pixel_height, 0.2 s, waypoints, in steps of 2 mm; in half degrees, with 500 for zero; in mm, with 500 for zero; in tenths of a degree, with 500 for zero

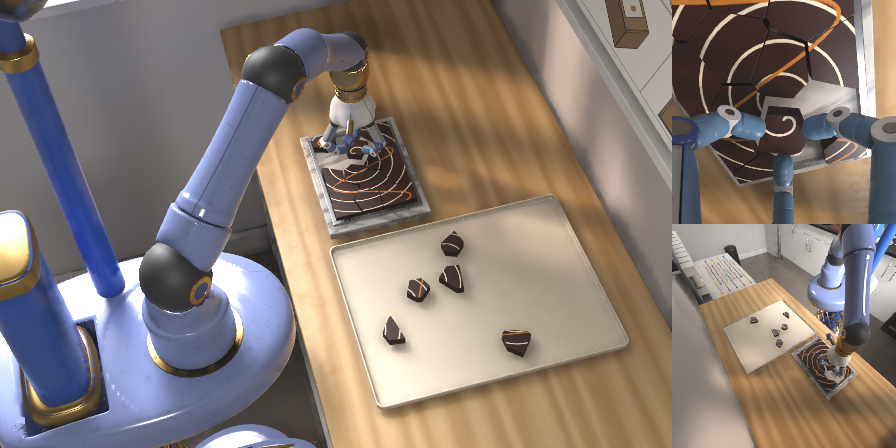R -81 1534 1465, -1 100 1, -82 -1 57, 34, tips 0 -25 132, 22 13 133, -22 12 133. Base. Camera 2428, -6 77 64, 100 8 0

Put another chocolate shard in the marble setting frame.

R355150442500499501485t500504498i493496496m505497498 B500500500
